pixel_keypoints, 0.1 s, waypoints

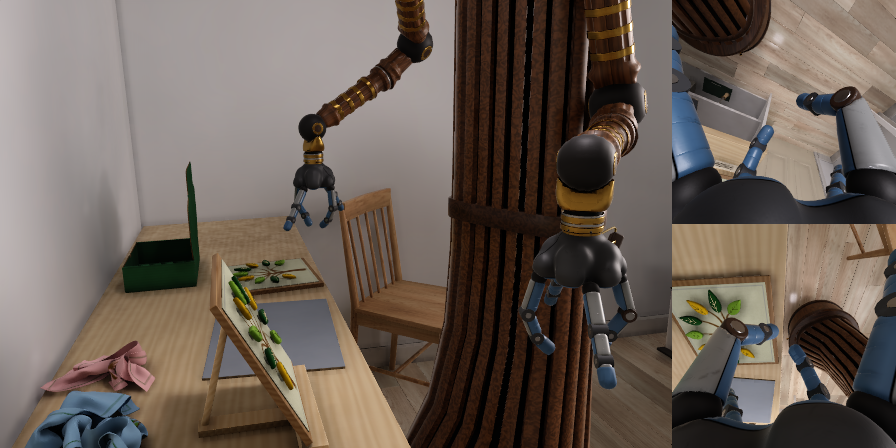R -61 -7 1745, 3 97 23, 85 10 -52, 29, tips 0 -24 178, 145 0 158, 0 24 178, -145 0 159. L 370 186 893, 3 97 23, 99 -1 -11, 56, tips 0 38 179, 146 0 157, 0 -38 179, -146 0 158. Base. Camera 545, -3 -97 -23

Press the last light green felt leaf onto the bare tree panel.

R487437501481493502496496499t500501500i501500499m500499499r499500499 L740567500758676500711675500t500499500i500500500m500500500r500500500 B500500500
